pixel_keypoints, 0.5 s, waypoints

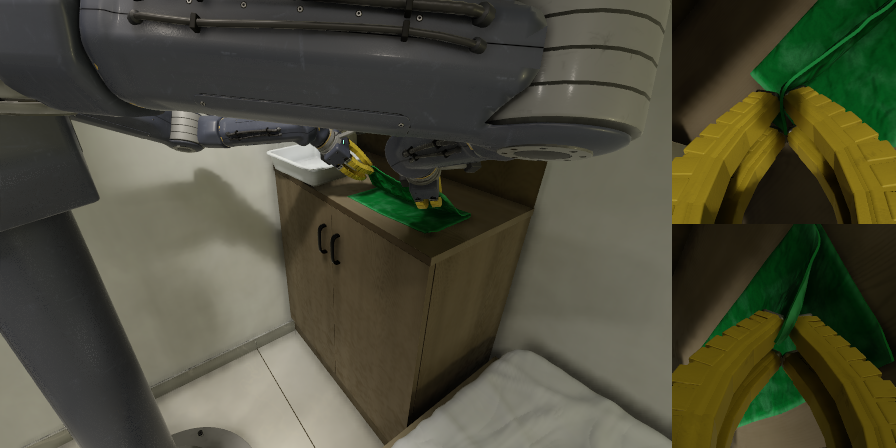R 229 -63 781, 38 30 88, -7 95 -29, 0. L 92 -152 955, 71 41 57, 6 77 -64, 0. Camera 1260, -2 -88 -47

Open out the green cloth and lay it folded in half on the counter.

R577459500585479501584495500 L492406496521447497521439496
